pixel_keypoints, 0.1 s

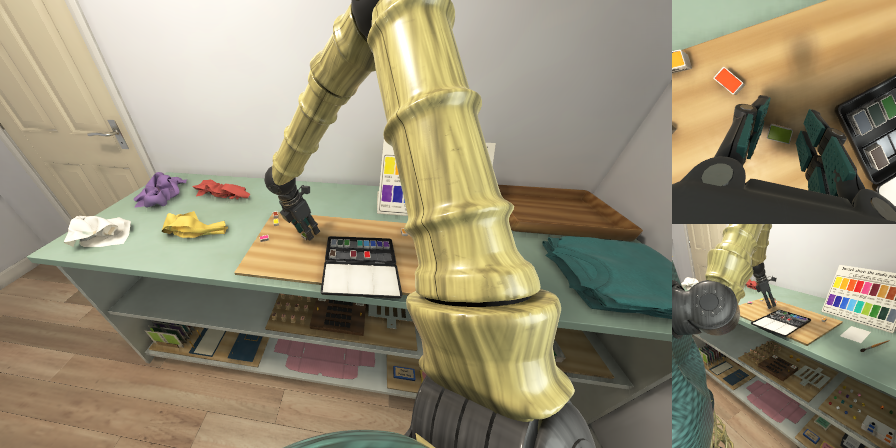R -100 18 875, 25 62 75, 69 43 -59, 46. Base. Head -40 36. Camera 573, 0 -81 -59

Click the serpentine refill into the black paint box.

R458472500467503491474509510 B500500500
